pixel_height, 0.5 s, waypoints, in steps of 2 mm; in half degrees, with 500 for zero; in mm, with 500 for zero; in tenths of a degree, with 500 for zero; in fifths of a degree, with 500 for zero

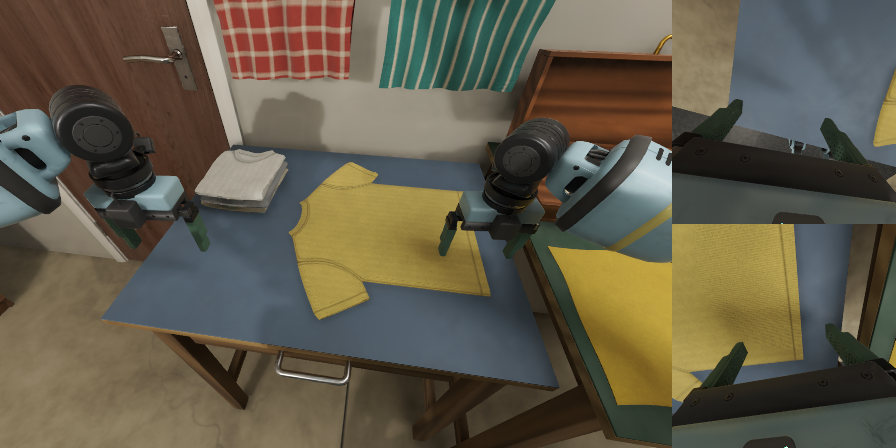R 260 412 336, 0 100 0, 100 0 -5, 110. L -282 364 314, 0 100 0, 100 0 -5, 110. Base. Head 3 46. Camera 1242, 0 72 70, 100 0 0

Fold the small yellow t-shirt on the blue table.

R475250415500486500490 L178244438500516500490
